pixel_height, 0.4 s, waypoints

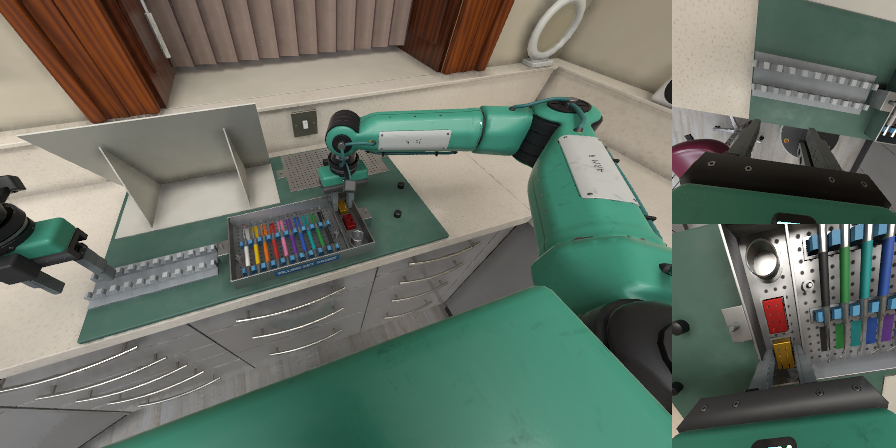R 18 472 455, 0 100 0, -95 0 -30, 29. L -433 377 186, 0 100 0, 95 0 31, 68. Base. Camera 510, 0 77 63, 100 0 0

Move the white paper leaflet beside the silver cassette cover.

R329166163499517506500 L080278133 B500500500
